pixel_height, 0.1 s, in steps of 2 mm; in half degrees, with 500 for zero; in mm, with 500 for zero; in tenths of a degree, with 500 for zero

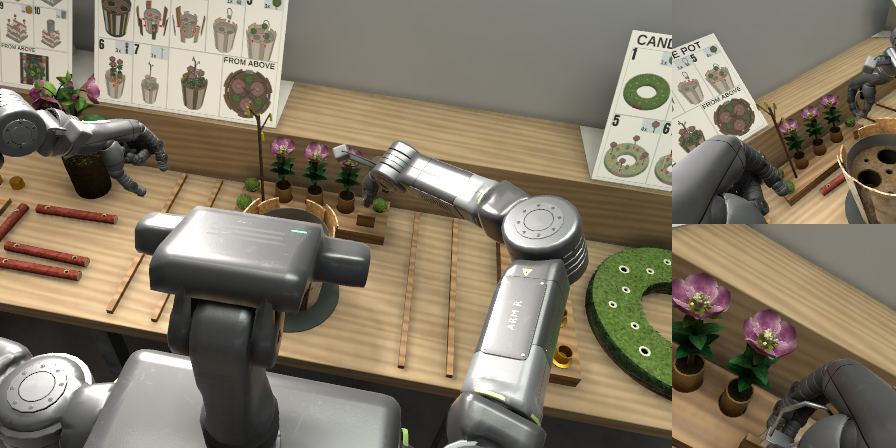R 116 805 835, -18 98 6, 20 -2 98, 8, tips 15 36 125, 23 58 126, 6 59 125, -10 43 56, -22 42 51. L -261 618 669, 39 92 -2, -45 16 -88, 26, tips 15 -18 124, 15 -75 125, 7 -44 74, -10 -40 66, -22 -39 59. Base. Camera 1796, 4 73 68, 100 -6 0

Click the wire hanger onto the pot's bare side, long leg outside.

R362193515503502510492t502515495i499492497m500494497r500500500l500500500 L150175589500500500501t500500500i501501500m500500500r500500500l500500500 B500500500
